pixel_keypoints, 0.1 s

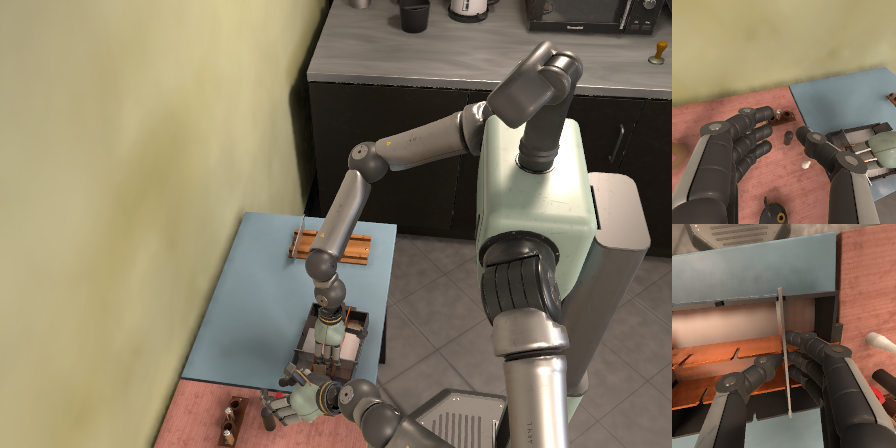R -13 347 1527, 1 79 61, -26 59 -76, 1, tips 0 -9 145, 23 9 147, 0 9 146, -23 9 147. L -118 346 1199, -69 14 71, 49 -64 59, 26, tips 0 23 145, 23 -21 146, 0 -21 146, -23 -21 146. Base. Camera 2208, -5 -69 -72

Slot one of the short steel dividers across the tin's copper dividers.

R494648501495689503493701499t500499499i500500499m500500499r500500499 L481754500449733502435764499t500500500i500501500m500500500r500500500 B500500500
